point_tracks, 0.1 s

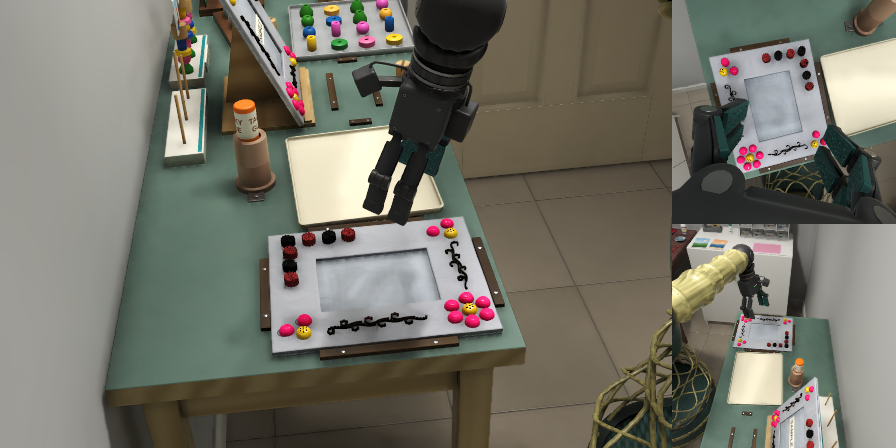R 76 -45 996, -19 72 67, 41 -56 72, 92. Camera 1510, -6 -81 -58
0: (429.3, 98.2, 0.916)
1: (383.8, 210.7, 0.956)
2: (418.3, 158.9, 1.037)

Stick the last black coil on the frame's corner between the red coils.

0: (448.7, 94.3, 0.904)
1: (405.6, 216.1, 0.933)
2: (438.2, 154.8, 1.029)
